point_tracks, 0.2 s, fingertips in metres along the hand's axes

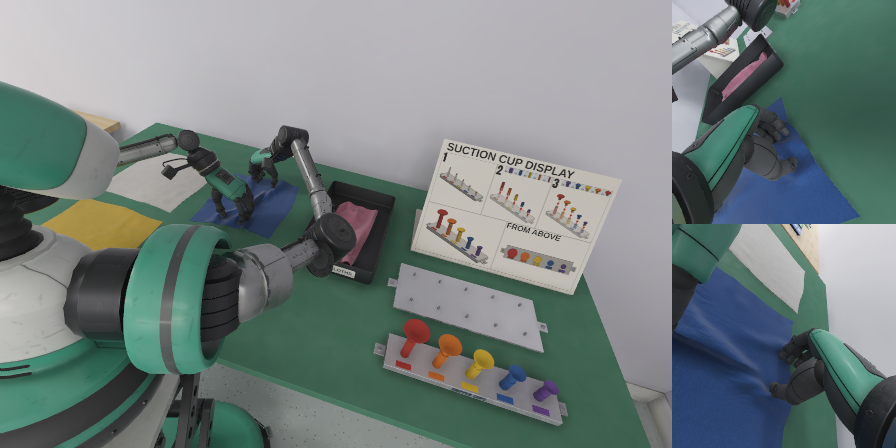R -223 -134 1016, -6 64 77, -90 -37 24, 39, tips 16 19 124, 21 73 125, 4 72 125, -13 73 121, -28 75 110. L -281 -19 879, -11 74 67, -95 -28 16, 37, tips 15 -21 124, 21 -73 126, 4 -72 125, -12 -72 121, -28 -75 109. Base. Camera 619, 11 -74 -67
0: (259.4, 149.4, 0.924)
1: (272.1, 183.6, 1.009)
2: (256.3, 177.2, 1.023)
3 thumb: (0.016, 0.019, 0.124)
4 index: (0.021, 0.073, 0.125)
5 middle: (0.004, 0.072, 0.125)
6 ring: (-0.013, 0.073, 0.121)
7 little: (-0.028, 0.075, 0.110)
10: (226.3, 179.5, 0.799)
11: (222.2, 213.1, 0.883)
12: (240.9, 218.9, 0.874)
13 thumb: (0.015, -0.021, 0.124)
14 index: (0.021, -0.073, 0.126)
15 middle: (0.004, -0.072, 0.125)
16 ring: (-0.012, -0.072, 0.121)
17 little: (-0.028, -0.075, 0.109)
base: (0.000, 0.000, 0.000)

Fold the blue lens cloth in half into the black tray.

0: (259.9, 151.2, 0.929)
1: (272.6, 185.2, 1.013)
2: (257.1, 179.0, 1.028)
3 thumb: (0.016, 0.020, 0.125)
4 index: (0.021, 0.072, 0.125)
10: (226.1, 180.9, 0.804)
11: (222.1, 214.1, 0.888)
12: (239.8, 219.8, 0.880)
14 index: (0.021, -0.068, 0.125)
16 ring: (-0.012, -0.073, 0.121)
